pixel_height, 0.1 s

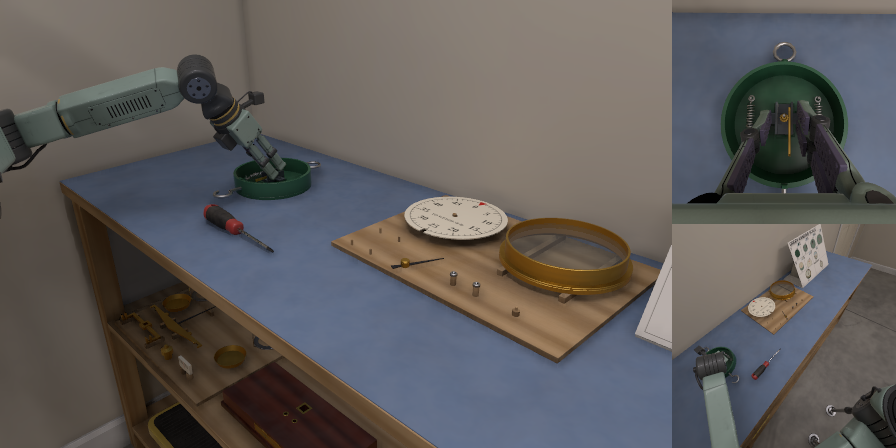R -156 394 1146, 42 82 39, 68 0 -73, 32. Base. Camera 444, -1 42 91, 100 3 0

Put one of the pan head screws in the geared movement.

R269150083501502501500 B500500500
